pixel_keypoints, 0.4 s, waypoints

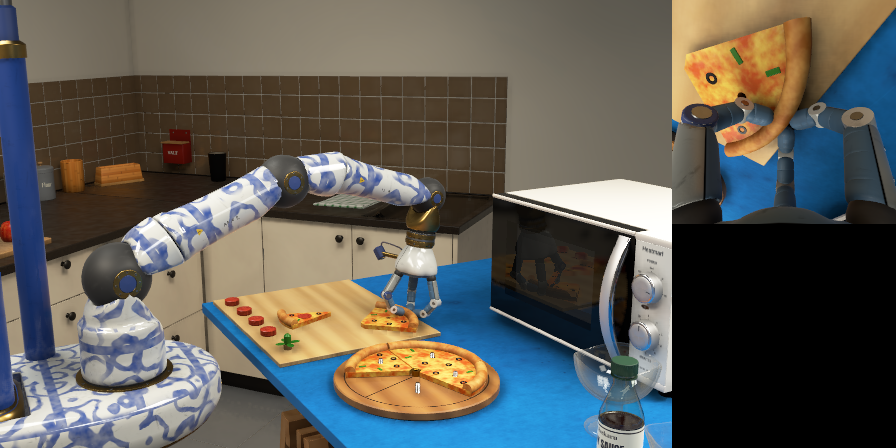R 149 189 1680, -14 98 14, 89 6 44, 16, tips 0 -20 131, 10 9 131, -11 9 131. Base. Camera 579, -2 -97 -22

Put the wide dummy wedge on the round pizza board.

R580528495567613497575613493t500508496i496491495m504492494 B500500500
